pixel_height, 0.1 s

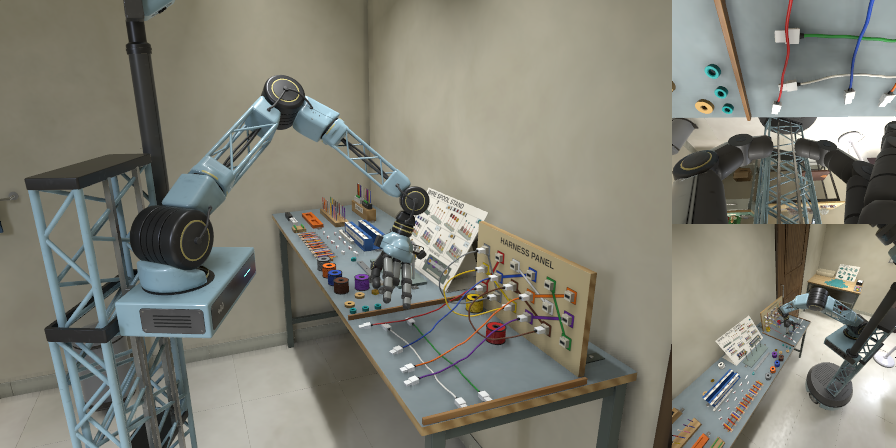R 101 598 1303, -39 91 -17, 28 -6 -96, 25, tips 0 -25 158, 30 125 157, 0 23 160, -30 124 157. Base. Camera 719, -1 29 96, 100 4 0

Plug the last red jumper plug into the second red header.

R372306072500524500500t500500500i500500500m500500500r500500500 B500500500
